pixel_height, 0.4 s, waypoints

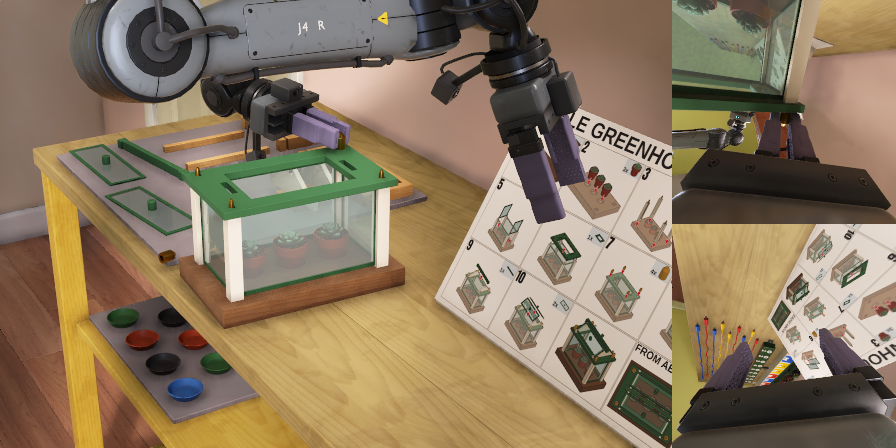R 228 427 1012, 35 92 -15, 39 0 92, 94. L -1 514 1418, 76 12 -64, 64 0 77, 15. Base. Camera 688, 0 42 91, 100 0 0

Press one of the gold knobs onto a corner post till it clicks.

R559190261499499501500 L334134174501500501511 B500500500
